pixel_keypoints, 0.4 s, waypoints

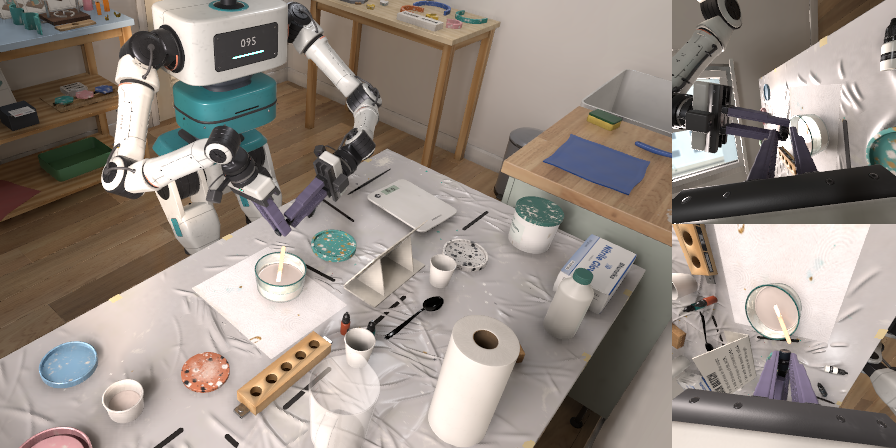R -127 8 1270, 39 65 65, -67 -29 69, 19. L -102 -15 1284, -63 71 -32, 15 52 84, 23. Base. Camera 903, 8 -80 -60

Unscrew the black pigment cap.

R420451500449507503441501497 L488437500462499490449480511 B500500500
